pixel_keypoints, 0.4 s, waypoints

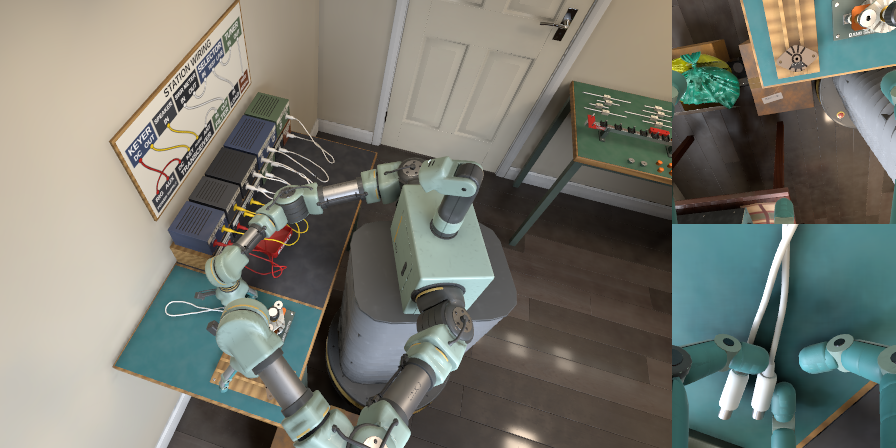R -308 251 1247, -5 56 83, 25 -80 55, 25, tips 0 -20 132, 18 10 133, -18 10 133. L -163 301 850, -5 56 83, -5 -83 55, 142, tips 0 82 147, 71 -41 147, -71 -41 147. Base. Camera 1190, 5 -56 -83

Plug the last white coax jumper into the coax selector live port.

R398590506401622508407608503t500500500i500500500m500500500 L416683500 B500500500
